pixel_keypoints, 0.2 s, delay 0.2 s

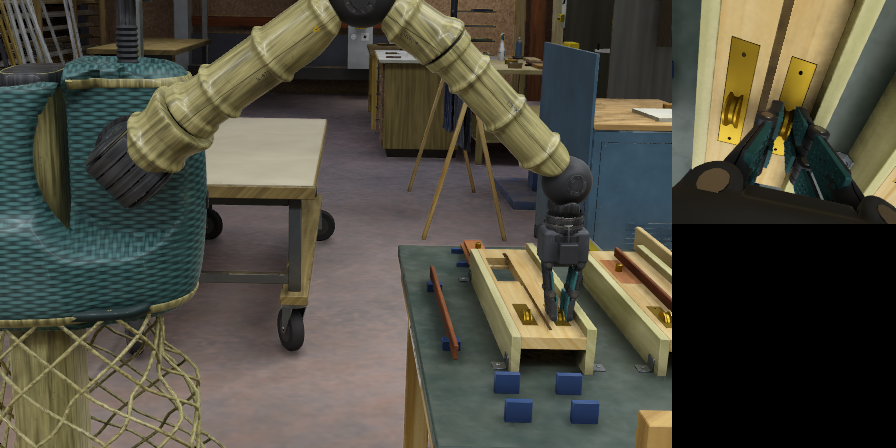R 399 150 1645, 0 97 24, 100 0 -1, 13. Base. Camera 619, 2 -97 -24

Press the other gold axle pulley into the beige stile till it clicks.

R724526500706623500733623500 B500500500
